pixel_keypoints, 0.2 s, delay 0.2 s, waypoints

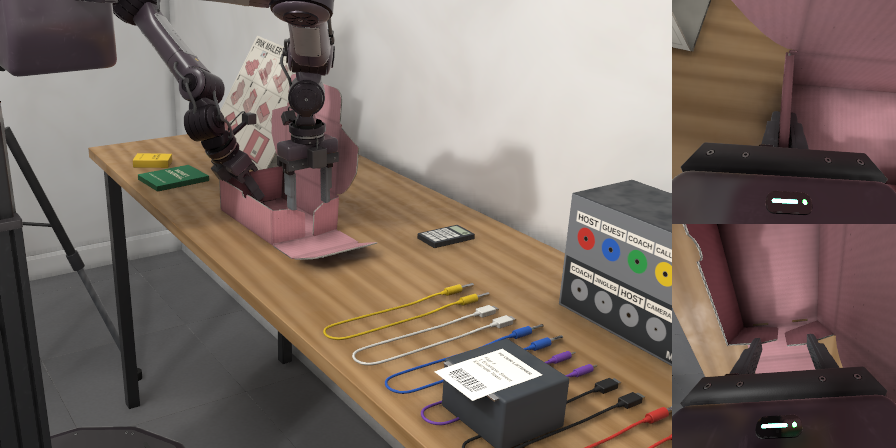R -53 -48 1650, 1 93 38, 84 -21 49, 65. L -176 -68 1850, 45 67 59, 54 32 -78, 11. Base. Camera 1446, 1 -93 -37

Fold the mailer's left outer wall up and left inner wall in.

R474376502454470501493458502 L393395501424456503419451500 B500501500
